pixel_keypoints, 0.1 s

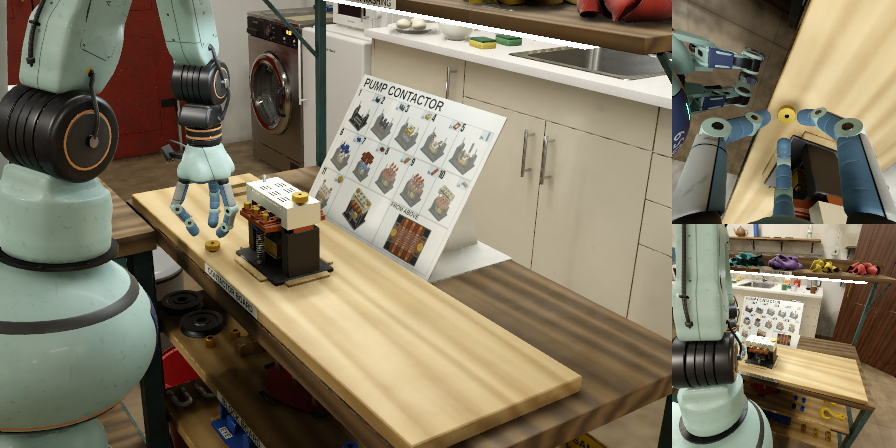R -219 3 1375, 0 93 37, 91 -15 39, 36, tips 0 -26 146, 23 13 146, -23 13 147. Base. Camera 589, 0 -93 -37

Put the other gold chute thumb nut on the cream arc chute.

R371414505362516506390509504i500500500m500500500
